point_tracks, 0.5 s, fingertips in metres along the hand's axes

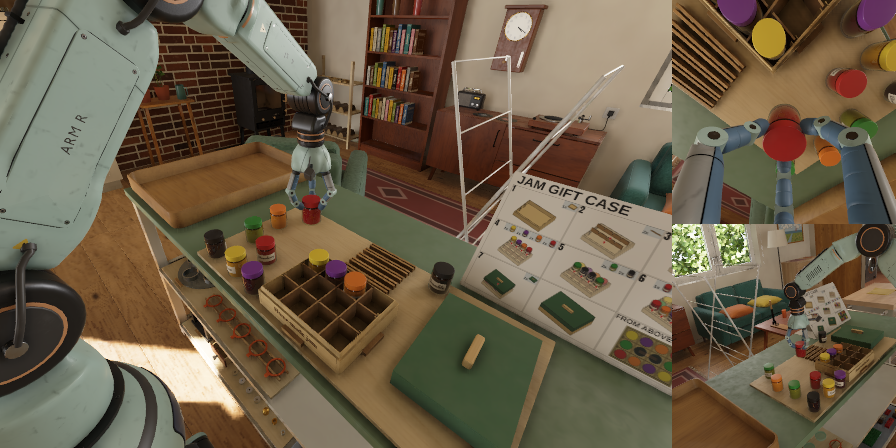R -61 -55 750, -4 83 55, -88 -29 38, 41, tips 0 -27 146, 25 14 146, -25 15 146. Base. Camera 533, 4 -84 -55
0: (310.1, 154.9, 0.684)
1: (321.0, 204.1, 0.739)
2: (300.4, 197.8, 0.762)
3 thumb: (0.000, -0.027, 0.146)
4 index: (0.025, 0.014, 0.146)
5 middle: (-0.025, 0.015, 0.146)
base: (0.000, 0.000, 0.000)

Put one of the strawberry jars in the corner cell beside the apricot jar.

0: (340.9, 175.7, 0.600)
1: (347.7, 228.6, 0.657)
2: (329.4, 222.6, 0.675)
3 thumb: (0.000, -0.010, 0.139)
4 index: (0.002, 0.001, 0.134)
5 middle: (-0.003, 0.002, 0.135)
